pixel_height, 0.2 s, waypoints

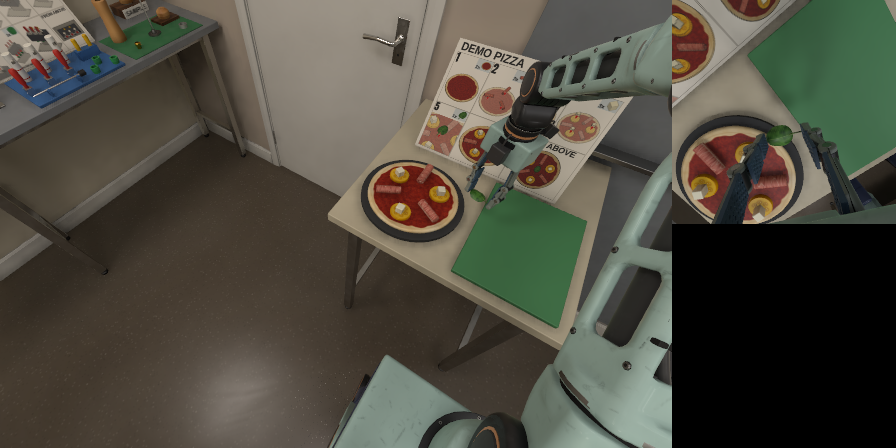R 357 580 478, 0 100 -1, 56 0 -83, 54. Base. Camera 673, 0 83 55, 100 0 0

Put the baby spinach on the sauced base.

R460186093500545500497
